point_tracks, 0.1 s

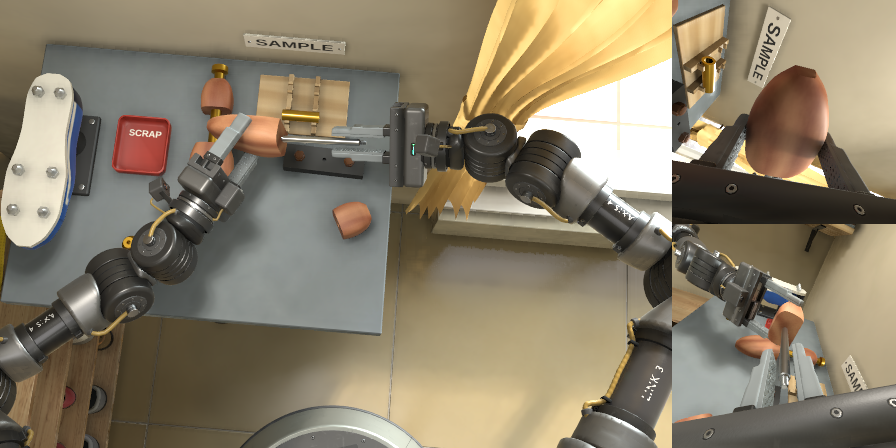R 7 -116 1166, -97 -6 22, -1 -95 -32, 19. L -126 -128 1195, 54 -81 22, -18 -37 -91, 70. Base. Camera 1286, 1 -23 -97
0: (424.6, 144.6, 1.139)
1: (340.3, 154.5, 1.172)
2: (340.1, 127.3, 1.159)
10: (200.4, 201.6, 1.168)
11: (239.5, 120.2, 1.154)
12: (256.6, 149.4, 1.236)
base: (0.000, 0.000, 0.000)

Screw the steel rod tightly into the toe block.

0: (424.5, 144.8, 1.139)
1: (340.1, 148.3, 1.169)
2: (340.0, 134.2, 1.162)
10: (200.2, 201.7, 1.168)
11: (240.2, 122.0, 1.158)
12: (255.6, 147.9, 1.231)
